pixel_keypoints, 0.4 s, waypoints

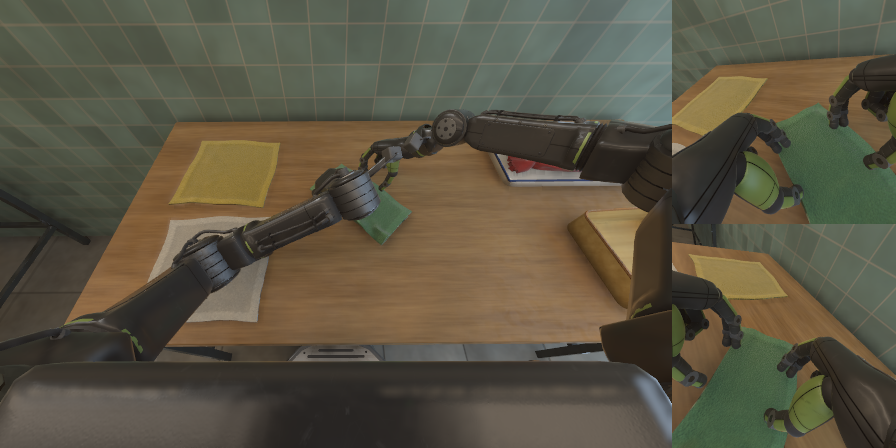R 97 -118 640, -27 67 70, -65 -65 38, 49, tips 15 15 125, 24 79 126, 6 79 125, -10 40 66, -21 39 60. L 20 -66 606, 24 30 92, 65 66 -38, 50, tips 15 -14 124, 24 -79 125, 6 -80 125, -10 -40 66, -21 -40 59. Base. Head 0 57. Camera 540, 0 -54 -84

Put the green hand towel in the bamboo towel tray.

R548379541539449535521431525t500500500i500500500m500500500r500500501l501500500 L501436537523479533500453532t500500500i500500500m500500500r500500500l500500499 B500500500
